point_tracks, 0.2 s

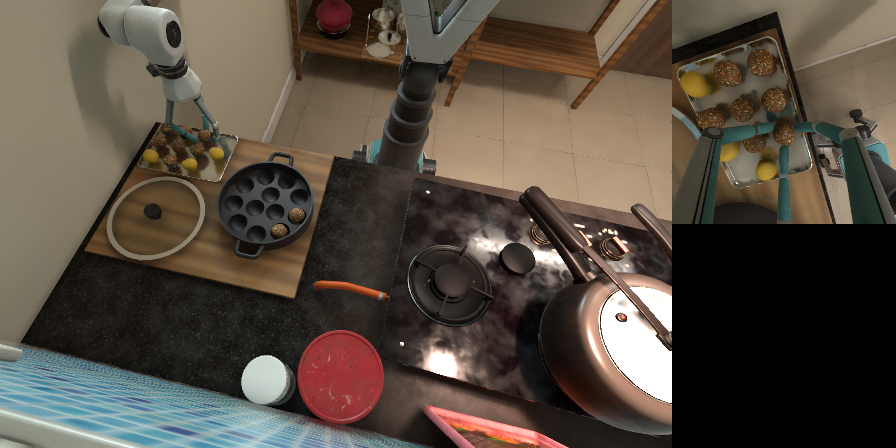R -349 -236 921, -2 45 89, 87 -44 24, 37, tips 0 -25 199, 21 12 200, -22 13 199. Base. Camera 759, 2 -46 -89
0: (187.2, 99.3, 0.814)
1: (193.0, 138.2, 0.914)
2: (213.5, 130.1, 0.928)
3: (0.000, -0.025, 0.199)
4: (0.021, 0.012, 0.200)
5: (-0.022, 0.013, 0.199)
base: (0.000, 0.000, 0.000)

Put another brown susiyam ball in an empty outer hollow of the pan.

0: (187.2, 99.4, 0.814)
1: (194.6, 137.7, 0.915)
2: (212.0, 130.9, 0.927)
3: (0.000, -0.021, 0.199)
4: (0.016, 0.009, 0.200)
5: (-0.018, 0.011, 0.199)
